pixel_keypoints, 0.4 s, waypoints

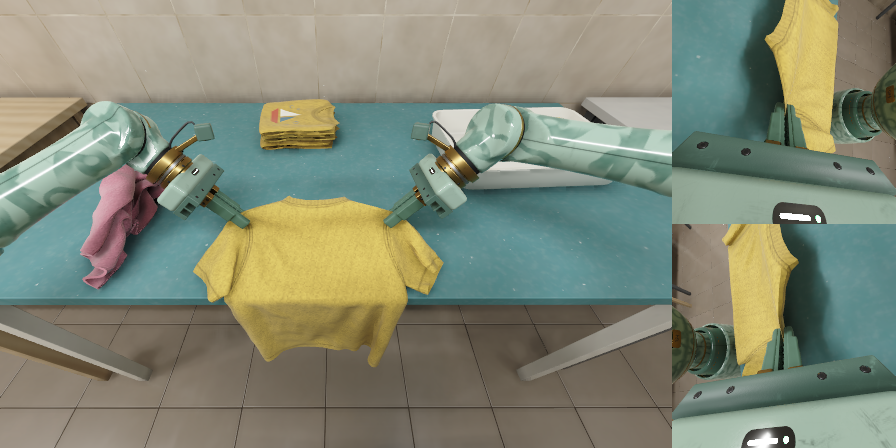R 101 -10 481, -67 58 46, 0 -61 79, 3. L -171 -9 478, 67 58 46, 0 62 -79, 3. Base. Head 0 49. Camera 418, 0 -66 -75

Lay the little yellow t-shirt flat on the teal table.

R604406556552477545550465552 L352406557409475554412468544 B500500500 E500500
